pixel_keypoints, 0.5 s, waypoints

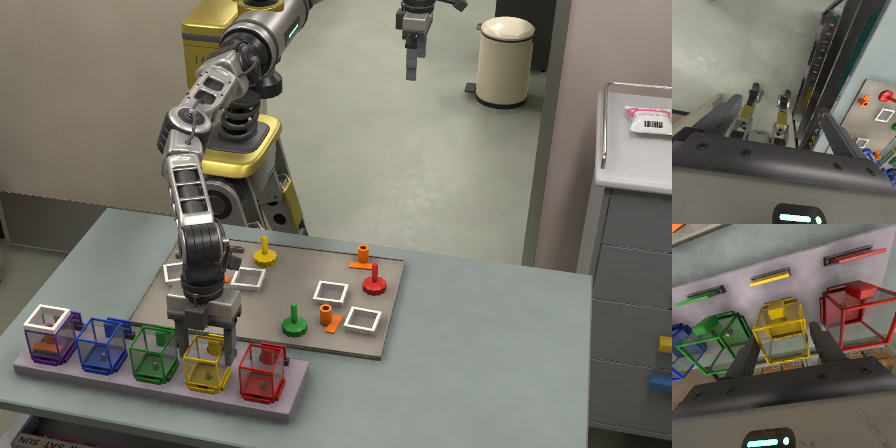R -215 214 1539, -2 87 48, 97 14 -20, 69. L 171 -343 1972, 0 83 56, -24 54 -80, 110. Base. Camera 1123, 0 -83 -56

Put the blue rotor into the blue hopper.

R367570488344656489395670488 L581178500
